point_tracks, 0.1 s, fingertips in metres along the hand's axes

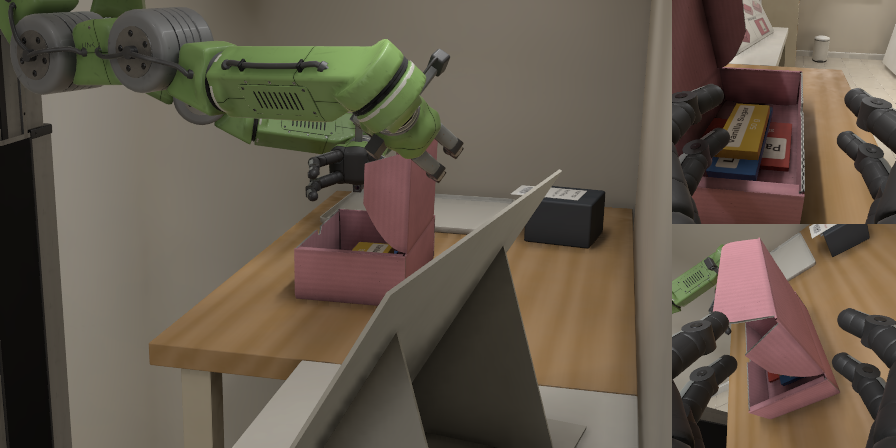R 95 -107 1293, 20 14 97, 79 57 -24, 76, tips 18 -46 147, 18 46 146, -18 46 146, -18 -46 147. L 15 -60 1597, -18 37 -91, -98 -5 18, 85, tips 18 50 147, 18 -51 147, -18 -51 147, -18 51 147. Base. Camera 464, 0 -97 -25
0: (396.6, 115.9, 1.176)
1: (379.5, 117.9, 1.305)
2: (440.8, 159.8, 1.281)
3 thumb: (0.018, -0.046, 0.147)
4 index: (0.018, 0.046, 0.146)
5 middle: (-0.018, 0.046, 0.146)
6 ring: (-0.018, -0.046, 0.147)
10: (357.4, 160.5, 1.707)
11: (311.8, 183.0, 1.607)
12: (378.0, 185.7, 1.588)
13 thumb: (0.018, 0.050, 0.147)
14 index: (0.018, -0.051, 0.147)
15 middle: (-0.018, -0.051, 0.147)
16 ring: (-0.018, 0.051, 0.147)
base: (0.000, 0.000, 0.000)

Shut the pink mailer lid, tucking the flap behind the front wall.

0: (406.3, 106.2, 1.200)
1: (389.9, 101.6, 1.327)
2: (445.8, 149.3, 1.307)
3 thumb: (0.018, -0.047, 0.147)
10: (370.0, 158.0, 1.746)
11: (325.0, 179.3, 1.647)
12: (389.8, 181.9, 1.626)
13 thumb: (0.018, 0.050, 0.146)
15 middle: (-0.018, -0.052, 0.147)
